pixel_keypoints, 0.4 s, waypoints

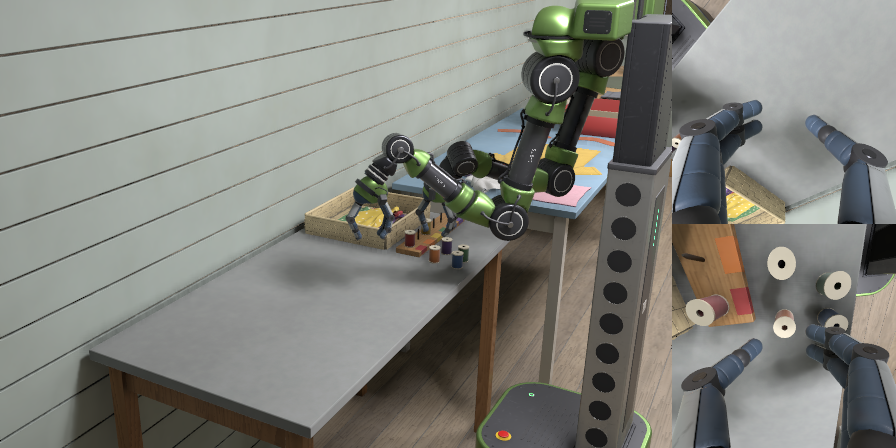R 294 14 2247, 0 94 35, 85 18 -50, 46, tips 0 -32 146, 12 31 147, -12 31 147. L 89 24 1998, 0 94 34, -96 10 -26, 45, tips 0 32 145, 12 -31 147, -12 -30 147. Base. Camera 897, -1 -94 -35

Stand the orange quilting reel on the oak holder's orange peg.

R599480510586533511608540509i500500500m500500500 L533447500520514499545510500t500501500i500500499m500500500
